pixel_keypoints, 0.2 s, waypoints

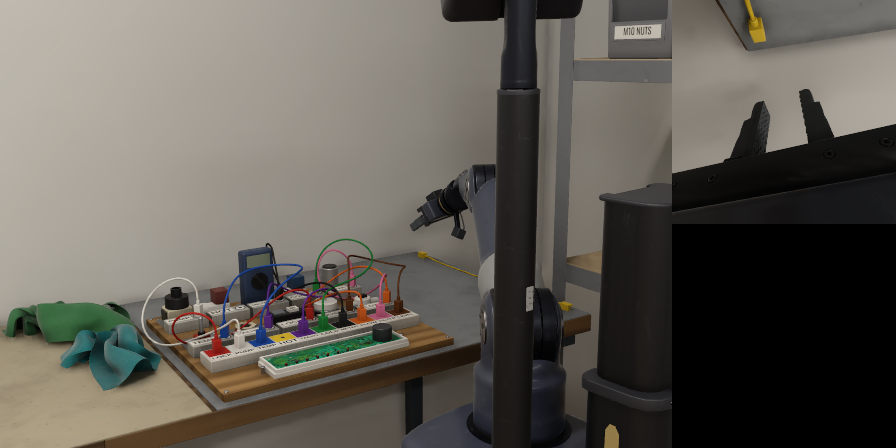R 219 -1 2039, -45 39 80, -79 25 -56, 34. Base. Camera 547, -3 -98 -22

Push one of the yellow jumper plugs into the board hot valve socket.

R611486512596512511580517512 B500500500
